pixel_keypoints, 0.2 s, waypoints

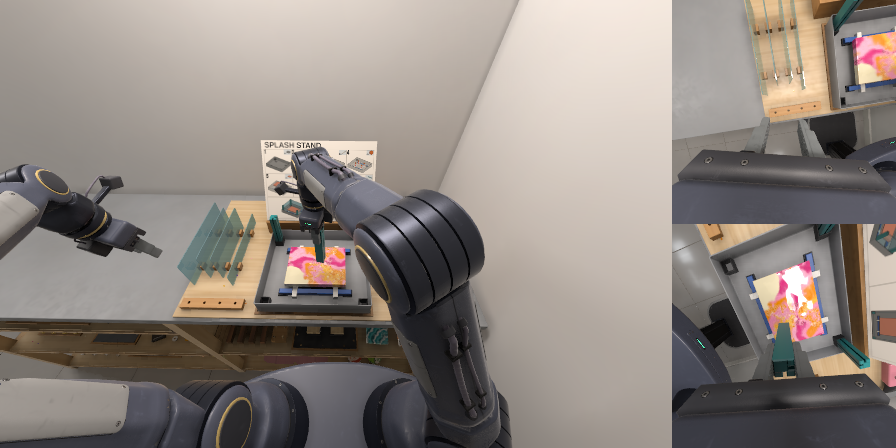R -49 33 625, 0 68 73, 24 -71 66, 24. L -447 61 528, 6 47 88, 97 19 -17, 40. Base. Head 0 47. Camera 730, 0 -68 -73

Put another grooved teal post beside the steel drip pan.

R457480469462532485464524462 L260502499 B500500500
